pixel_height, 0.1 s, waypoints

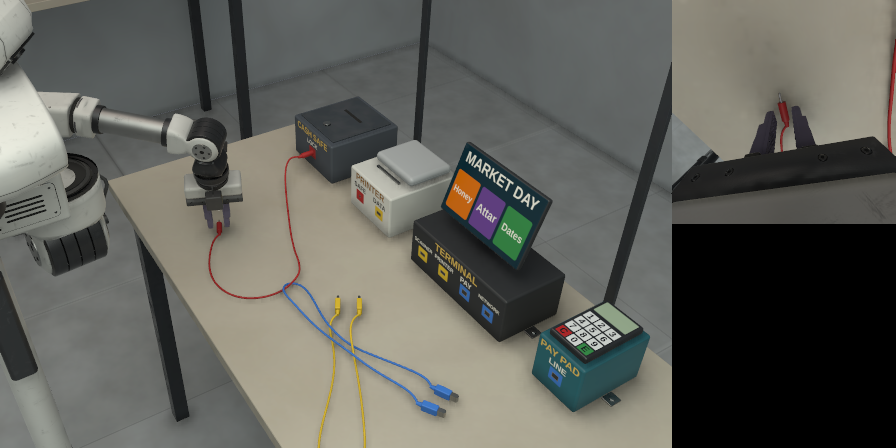R -248 979 1274, -2 98 17, 99 -1 14, 23. Base. Camera 1006, 0 61 79, 100 0 0

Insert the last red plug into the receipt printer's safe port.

R218225013500501500500 B500500500
